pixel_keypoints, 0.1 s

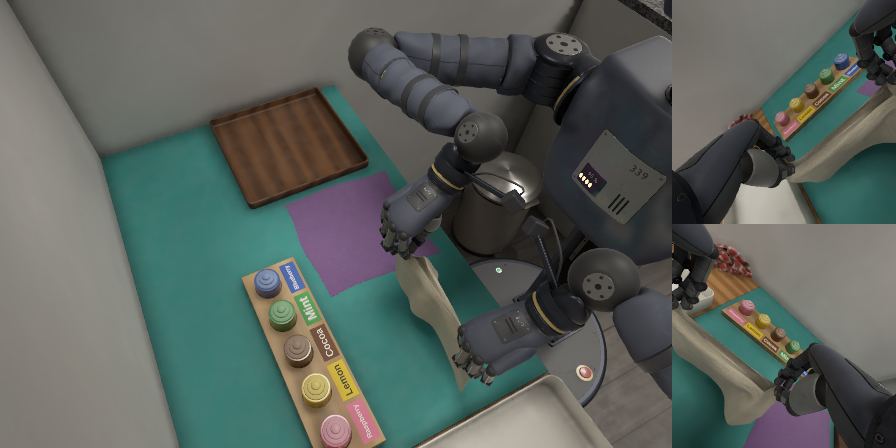R 122 42 794, -1 58 82, -86 41 -30, 0, tips 16 40 123, 22 54 125, 4 56 124, -13 50 121, -27 52 109. L 201 189 691, -1 58 82, 96 -23 18, 0, tips 16 -39 125, 23 -52 126, 4 -52 126, -12 -47 122, -28 -49 109. Base. Camera 837, 0 -57 -82

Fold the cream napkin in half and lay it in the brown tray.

R582472500t500508497i499492497m500499499r500501500l500500500 L658640500t501482494i498512495m501506497r500500500l500500500 B501500489
